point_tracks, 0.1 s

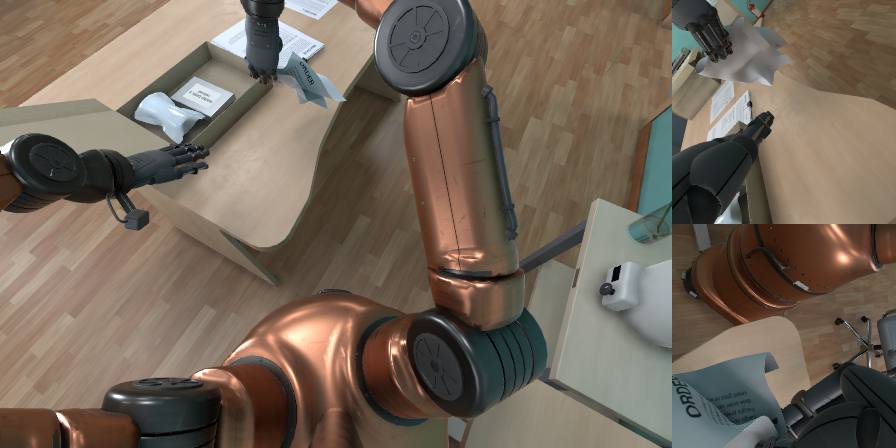R -120 -283 591, -12 0 99, -14 99 -2, 0, tips 12 31 105, 16 44 106, 3 41 106, -10 37 102. L -271 -54 542, 0 44 90, -39 83 -41, 25, tips 47 -87 62, 23 -121 81, 4 -129 86, -15 -122 82. Camera 1401, 0 -44 -90
0: (264.8, 35.2, 0.472)
1: (272.2, 67.7, 0.592)
2: (270.7, 78.1, 0.591)
3: (0.012, 0.031, 0.105)
4: (0.016, 0.044, 0.106)
5: (0.003, 0.041, 0.106)
6: (-0.010, 0.037, 0.102)
10: (139.9, 146.3, 0.434)
11: (170.6, 202.5, 0.533)
12: (186.0, 181.8, 0.552)
13: (0.047, -0.087, 0.062)
14: (0.023, -0.121, 0.081)
15: (0.004, -0.129, 0.086)
16: (-0.015, -0.122, 0.082)

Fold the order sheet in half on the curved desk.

0: (264.8, 35.2, 0.472)
1: (272.2, 67.7, 0.591)
2: (270.7, 78.1, 0.591)
3: (0.014, 0.046, 0.100)
4: (0.017, 0.034, 0.102)
5: (0.004, 0.036, 0.103)
6: (-0.010, 0.036, 0.102)
10: (139.9, 146.3, 0.434)
11: (170.6, 202.4, 0.533)
12: (186.0, 181.8, 0.552)
14: (0.023, -0.122, 0.081)
15: (0.004, -0.128, 0.086)
16: (-0.014, -0.121, 0.082)
